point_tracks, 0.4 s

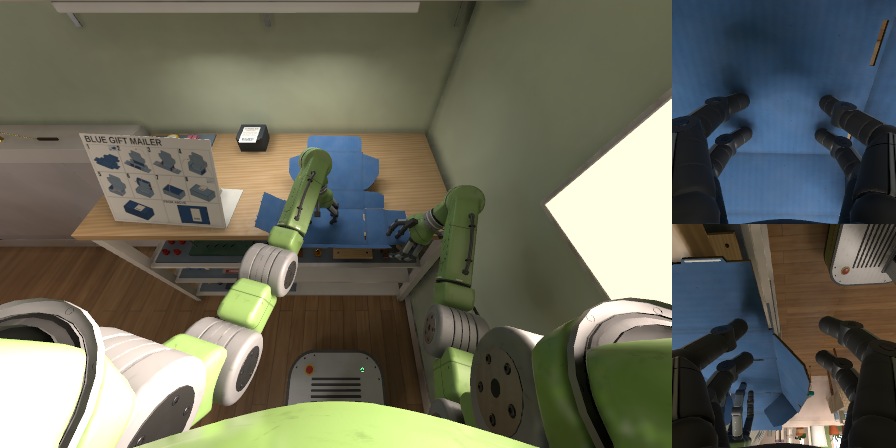R 195 69 736, -47 49 73, -3 82 -57, 64, tips 18 -40 146, 18 40 147, -18 40 147, -18 -40 147. L -55 -24 819, 1 56 83, -100 -1 2, 63, tips 18 40 146, 18 -39 146, -18 -40 147, -18 40 146. Base. Head 0 55. Camera 1535, 0 -57 -82
0: (421.9, 226.3, 0.648)
1: (392.9, 233.2, 0.760)
2: (396.0, 255.6, 0.712)
3: (0.018, -0.040, 0.146)
4: (0.018, 0.040, 0.147)
5: (-0.018, 0.040, 0.147)
6: (-0.018, -0.040, 0.147)
10: (317.6, 194.5, 0.720)
11: (308.6, 216.3, 0.820)
12: (331.2, 216.6, 0.819)
13: (0.018, 0.040, 0.146)
14: (0.018, -0.039, 0.146)
15: (-0.018, -0.040, 0.147)
16: (-0.018, 0.040, 0.146)
base: (0.000, 0.000, 0.000)
head: (0.000, 0.962)

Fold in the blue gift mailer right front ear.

0: (412.1, 217.7, 0.672)
1: (382.2, 224.2, 0.778)
2: (384.6, 245.5, 0.730)
3: (0.018, -0.040, 0.147)
10: (317.8, 196.5, 0.728)
11: (308.2, 218.1, 0.827)
12: (331.5, 218.5, 0.826)
14: (0.018, -0.043, 0.147)
15: (-0.018, -0.042, 0.147)
16: (-0.018, 0.040, 0.147)
